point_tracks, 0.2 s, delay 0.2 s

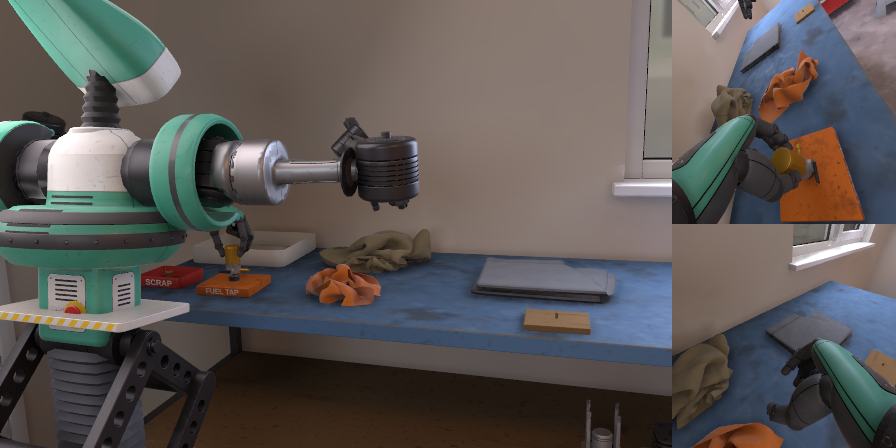R 121 -43 1446, -5 70 71, 99 -6 13, 26, tips 15 18 124, 15 75 125, 6 43 74, -10 40 66, -21 39 60. L -257 66 1558, 5 98 18, -100 5 3, 28, tips 19 -27 124, 24 -69 126, 7 -70 125, -10 -43 56, -22 -41 51. Base. Camera 429, -4 -98 -18
0: (394.2, 163.5, 1.361)
1: (378.1, 204.6, 1.443)
2: (398.0, 203.4, 1.449)
3: (0.015, 0.018, 0.124)
4: (0.015, 0.075, 0.125)
5: (0.006, 0.043, 0.074)
6: (-0.010, 0.040, 0.066)
7: (-0.021, 0.039, 0.060)
10: (226.3, 201.6, 1.537)
11: (220.8, 250.4, 1.559)
12: (240.1, 249.5, 1.558)
13: (0.019, -0.027, 0.124)
14: (0.024, -0.069, 0.126)
15: (0.007, -0.070, 0.125)
16: (-0.010, -0.043, 0.056)
17: (-0.022, -0.041, 0.051)
base: (0.000, 0.000, 0.000)

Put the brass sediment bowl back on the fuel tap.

0: (394.3, 164.1, 1.363)
1: (378.3, 205.2, 1.445)
2: (398.0, 204.0, 1.451)
5: (0.006, 0.043, 0.075)
10: (226.7, 200.5, 1.546)
11: (227.1, 247.8, 1.579)
12: (235.6, 249.1, 1.557)
13: (0.014, -0.052, 0.115)
14: (0.022, -0.054, 0.121)
15: (0.007, -0.063, 0.123)
17: (-0.021, -0.041, 0.052)
